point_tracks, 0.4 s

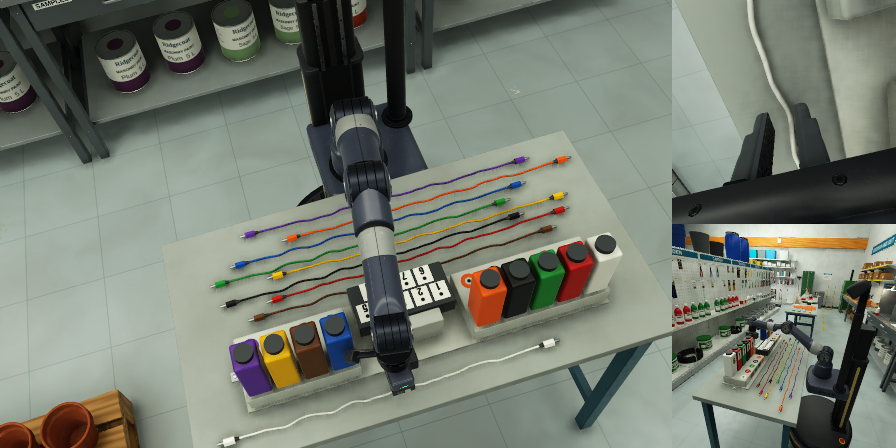R 130 338 1450, 11 59 80, -27 -76 60, 20. Base. Camera 1443, -10 -54 -83
0: (393.5, 357.6, 1.355)
1: (399.2, 390.7, 1.438)
2: (393.1, 373.7, 1.462)
base: (0.000, 0.000, 0.000)

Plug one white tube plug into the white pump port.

0: (393.7, 362.6, 1.379)
1: (399.2, 395.0, 1.463)
2: (393.3, 378.2, 1.487)
